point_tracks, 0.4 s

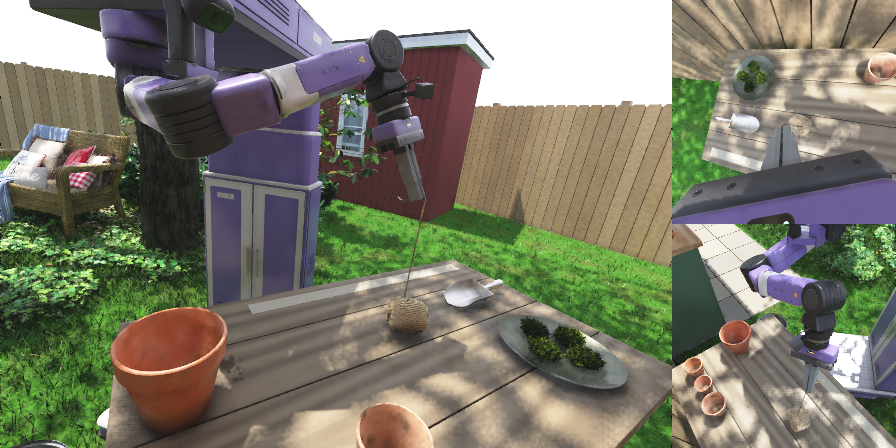R 159 -60 617, 32 93 16, -61 33 -72, 1. Camera 415, 9 -95 -30
0: (397.9, 133.2, 0.598)
1: (417.5, 191.2, 0.625)
2: (412.9, 194.0, 0.610)

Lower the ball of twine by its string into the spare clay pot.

0: (402.7, 101.3, 0.582)
1: (422.4, 162.4, 0.608)
2: (418.2, 164.3, 0.593)
